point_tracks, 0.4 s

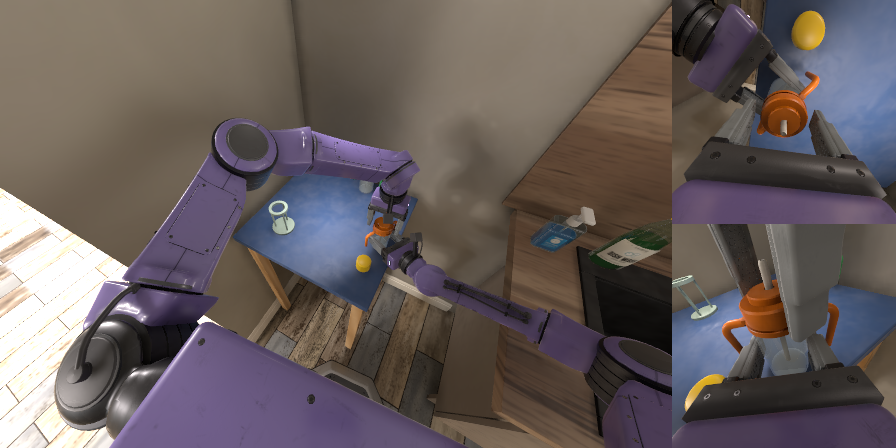R 145 37 734, -48 -52 71, 87 -39 30, 56. L 146 2 687, 0 61 79, -90 -35 27, 76. Base. Head 22 52. Camera 648, 0 -61 -79
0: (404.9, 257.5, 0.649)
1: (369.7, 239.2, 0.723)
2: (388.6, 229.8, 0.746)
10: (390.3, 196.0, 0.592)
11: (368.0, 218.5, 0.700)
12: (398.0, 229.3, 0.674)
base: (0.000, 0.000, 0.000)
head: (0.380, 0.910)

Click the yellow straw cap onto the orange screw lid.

0: (404.8, 257.6, 0.649)
1: (370.4, 238.9, 0.723)
2: (387.8, 230.2, 0.744)
10: (391.4, 190.2, 0.576)
11: (368.3, 214.2, 0.684)
12: (399.2, 224.8, 0.659)
